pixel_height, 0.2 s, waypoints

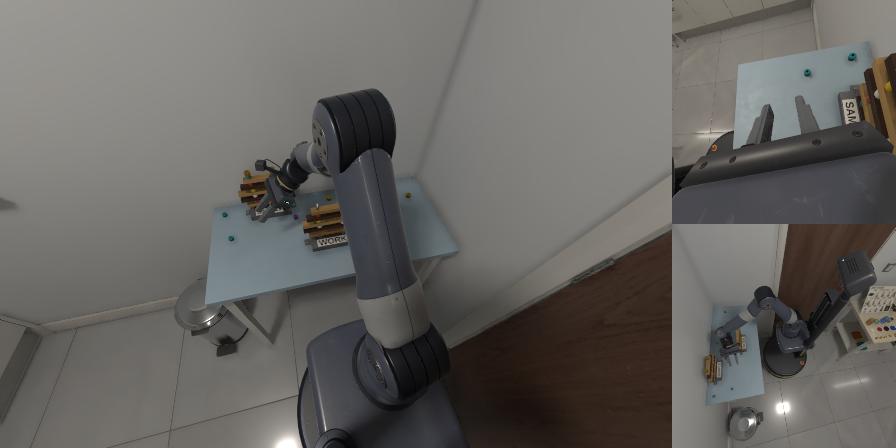R -226 566 472, -65 70 -28, -39 0 92, 34. Base. Head -14 53. Camera 719, 0 79 61, 100 0 0

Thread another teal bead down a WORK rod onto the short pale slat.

R237221102501505501500 B500500500
